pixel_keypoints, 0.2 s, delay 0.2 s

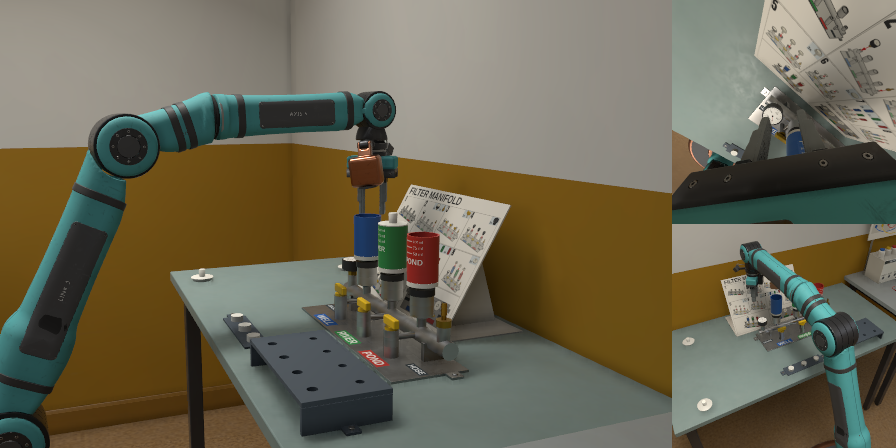R 83 -35 1558, 0 99 15, 97 3 -24, 36. Camera 439, 0 -99 -16

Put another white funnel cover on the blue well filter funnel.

R527421569516492568538493569
